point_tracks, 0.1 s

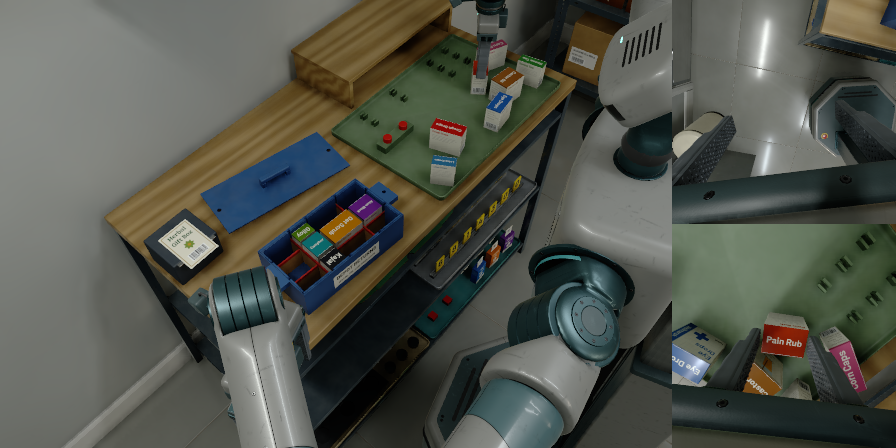R 378 -413 1553, 8 61 79, 16 -79 59, 60. L -77 243 851, 8 61 79, 39 -75 54, 128. Base. Camera 1087, -8 -61 -79
0: (485.9, 24.0, 1.458)
1: (480.1, 74.1, 1.529)
2: (480.7, 54.7, 1.576)
10: (266.9, 357.4, 0.756)
11: (302.6, 348.8, 0.891)
12: (257.1, 442.7, 0.811)
base: (0.000, 0.000, 0.000)

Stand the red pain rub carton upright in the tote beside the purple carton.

0: (485.7, 25.3, 1.461)
1: (479.8, 75.0, 1.532)
2: (480.4, 55.9, 1.579)
10: (267.0, 357.4, 0.756)
11: (302.7, 348.8, 0.891)
12: (257.2, 442.7, 0.811)
base: (0.000, 0.000, 0.001)
